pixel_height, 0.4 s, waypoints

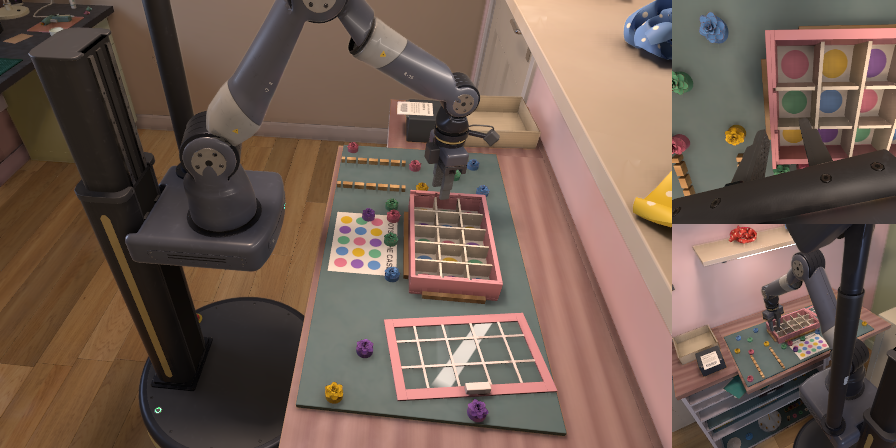R 238 652 867, 0 100 -1, 17 -1 -99, 38. Base. Camera 734, 0 66 75, 100 0 0

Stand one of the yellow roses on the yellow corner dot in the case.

R425170076501446501500 B500500500
